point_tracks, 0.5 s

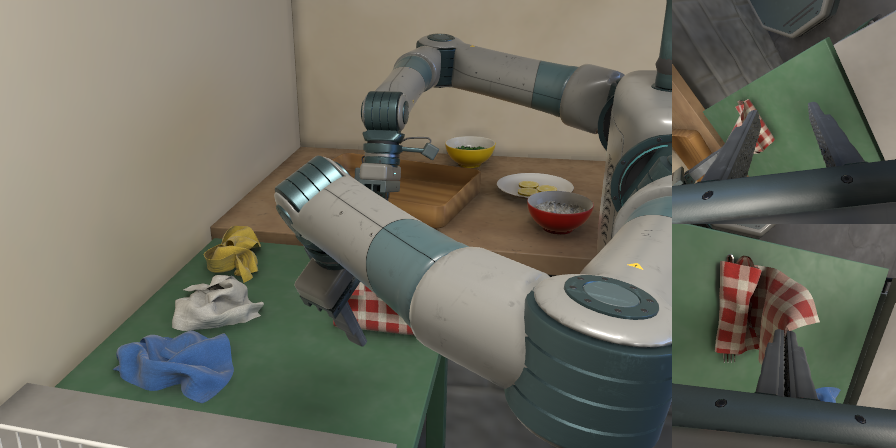R 72 60 1225, -6 100 8, -28 6 -96, 2. L 46 121 913, 25 57 78, -54 76 -37, 60. Base. Camera 694, -4 -92 -39
0: (379.2, 189.4, 1.216)
1: (376.3, 255.8, 1.236)
2: (373.6, 257.0, 1.215)
10: (347.8, 266.9, 0.819)
11: (353.4, 338.3, 0.898)
12: (384.8, 289.7, 0.928)
base: (0.000, 0.000, 0.000)

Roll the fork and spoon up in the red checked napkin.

0: (378.6, 188.9, 1.218)
1: (375.6, 255.2, 1.237)
2: (373.1, 256.4, 1.218)
10: (348.1, 266.4, 0.819)
11: (353.6, 337.8, 0.898)
12: (385.0, 289.3, 0.928)
